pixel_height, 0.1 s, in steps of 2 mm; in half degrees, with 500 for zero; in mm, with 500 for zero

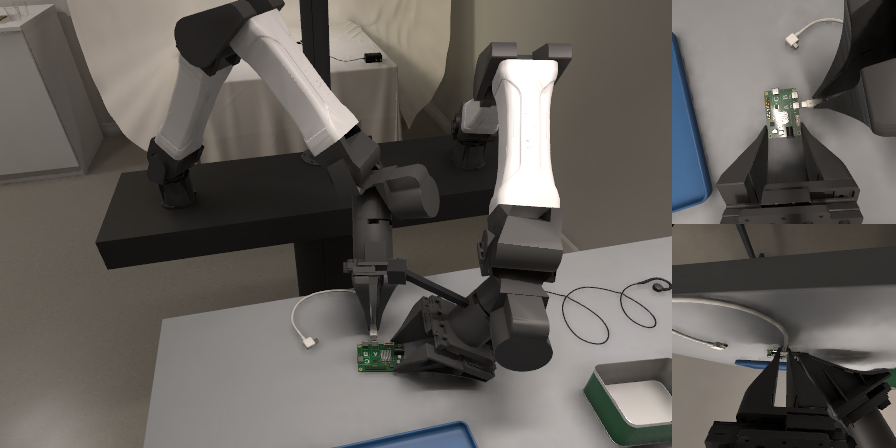R 43 515 432, 0 70 -72, 100 0 0, 10. L 76 516 379, -50 87 4, 3 -3 100, 44. Camera 1331, -1 60 80, 100 2 0

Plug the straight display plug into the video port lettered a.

R373321408500500499490 L398352407500500500490
